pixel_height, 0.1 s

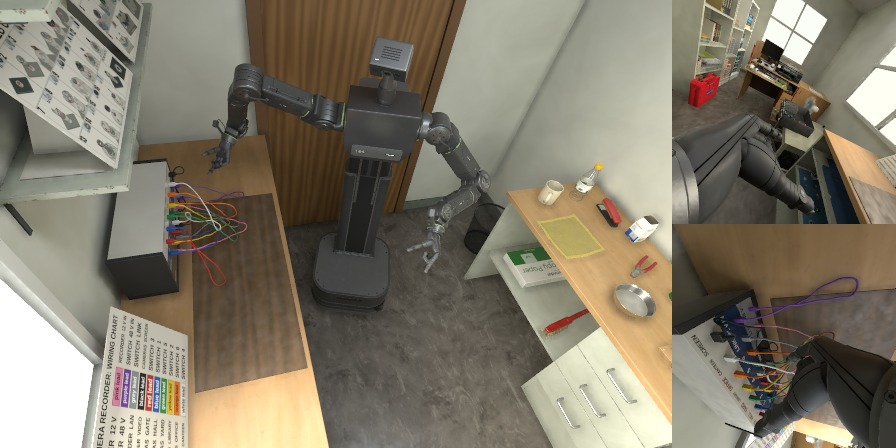R -425 1035 1158, -56 -1 -83, 4 100 -4, 57, tips 13 -8 104, 12 87 104, 5 37 62, -8 34 55, -18 33 50. L 371 1080 776, -79 37 -49, -56 -11 82, 57, tips 13 8 104, 12 -86 105, 5 -36 63, -8 -34 55, -18 -33 50. Base. Camera 1282, 6 76 65, 100 -8 0

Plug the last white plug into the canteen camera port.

R210159263500500500503t500497500i500502499m500500499r500500500l500500500 L417259202500500500502t500502500i500497499m500499499r500500500l500500499 B500500500
